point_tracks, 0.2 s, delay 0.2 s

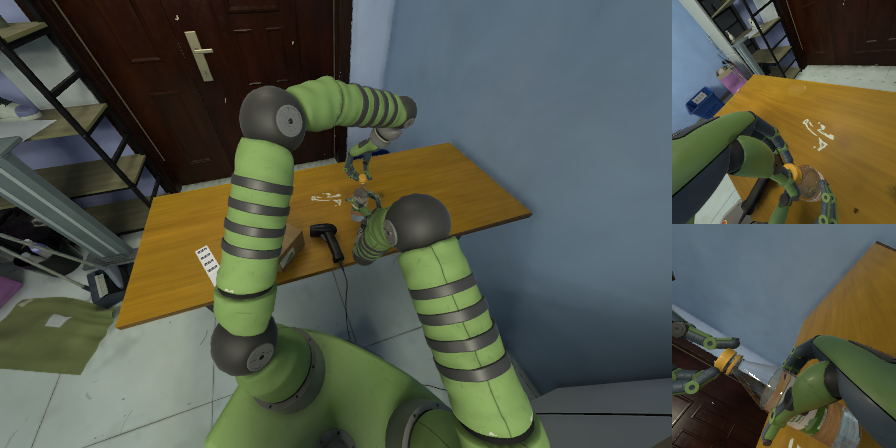R 87 -105 877, -45 -69 57, 89 -35 28, 64, tips 15 0 146, 23 79 144, 6 79 144. L 97 -170 792, 12 63 76, 97 9 -23, 28, tips 15 -20 147, 23 -64 144, 6 -63 144. Camera 1473, 0 -63 -77
0: (374.0, 216.9, 0.809)
1: (347.7, 199.7, 0.865)
2: (366.3, 193.0, 0.889)
3: (0.015, 0.000, 0.146)
4: (0.023, 0.079, 0.144)
5: (0.006, 0.079, 0.144)
10: (361.5, 144.4, 0.701)
11: (369.3, 175.3, 0.787)
12: (355.8, 174.7, 0.798)
13: (0.015, -0.020, 0.147)
14: (0.023, -0.064, 0.144)
15: (0.006, -0.063, 0.144)

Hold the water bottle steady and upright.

0: (374.1, 217.0, 0.809)
1: (349.5, 199.2, 0.867)
2: (364.9, 193.6, 0.887)
3: (0.015, 0.012, 0.148)
4: (0.022, 0.067, 0.141)
5: (0.006, 0.073, 0.143)
10: (362.5, 143.3, 0.707)
11: (364.5, 177.8, 0.782)
12: (359.7, 173.4, 0.803)
13: (0.015, -0.025, 0.147)
14: (0.023, -0.061, 0.143)
15: (0.006, -0.060, 0.143)
